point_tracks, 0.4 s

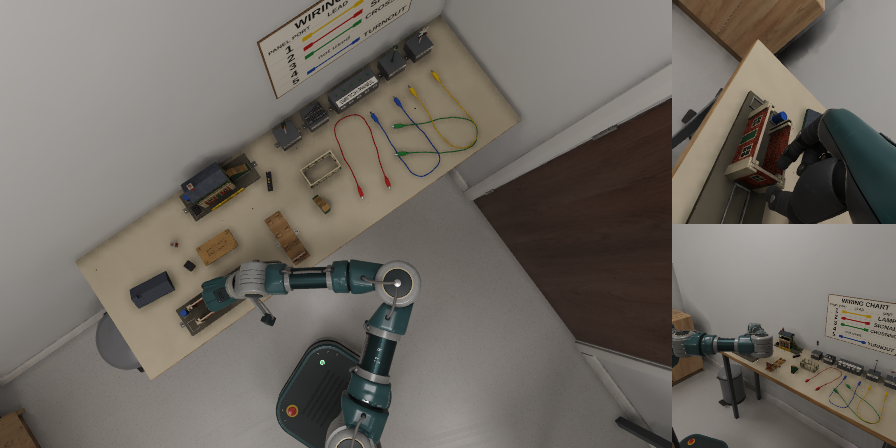R -299 186 1183, -17 -2 99, -87 47 -14, 9, tips 15 30 124, 15 63 125, 6 43 74, -10 40 66, -21 39 59. Base. Camera 1277, 0 -10 -99
0: (218.4, 301.3, 1.064)
1: (227.5, 290.0, 1.185)
2: (217.8, 295.3, 1.181)
3: (0.015, 0.030, 0.124)
4: (0.015, 0.063, 0.125)
5: (0.006, 0.043, 0.074)
6: (-0.010, 0.040, 0.066)
7: (-0.021, 0.039, 0.059)
base: (0.000, 0.000, 0.000)

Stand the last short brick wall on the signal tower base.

0: (231.2, 300.7, 1.054)
1: (239.9, 285.4, 1.173)
2: (229.1, 288.0, 1.169)
5: (0.006, 0.043, 0.075)
